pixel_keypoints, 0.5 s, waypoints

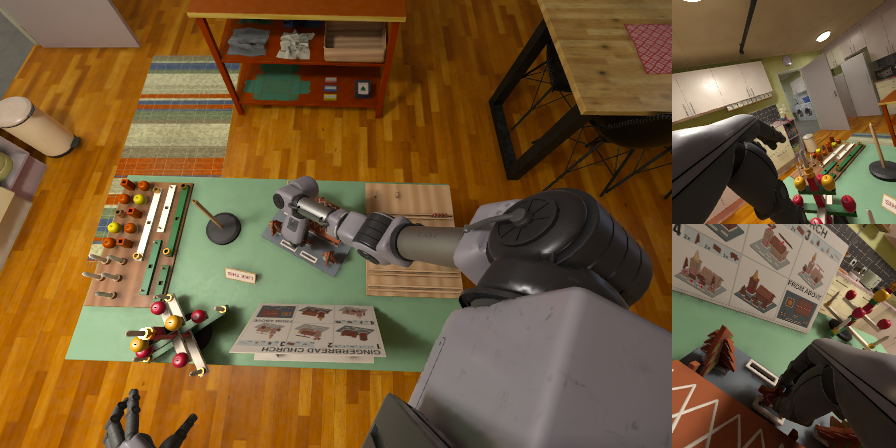R -111 53 978, 11 29 95, -47 86 -21, 2, tips 15 39 124, 21 55 126, 5 55 125, -12 43 56, -28 40 50. L -324 346 517, -28 -17 95, 79 53 32, 96, tips 15 12 123, 26 -105 124, 5 -106 125, -16 -106 122, -40 -102 103. Base. Head -59 69. Camera 1001, 0 -36 -93

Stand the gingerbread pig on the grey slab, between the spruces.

R459509512469520510467524512t501511497i499493497m500496498r500500500l500500500 L300867499 B500500500 E500500
